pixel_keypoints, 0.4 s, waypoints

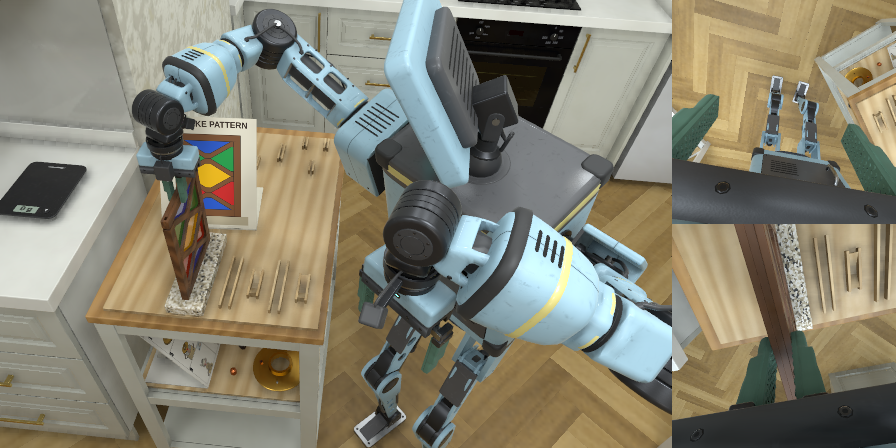R -341 -61 1116, -4 71 71, 100 9 -3, 15. L 82 146 700, -5 70 71, -65 -56 51, 110. Base. Camera 1919, 4 -70 -71

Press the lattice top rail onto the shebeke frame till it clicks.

R332394504338459504347460505 L573575500 B500500500
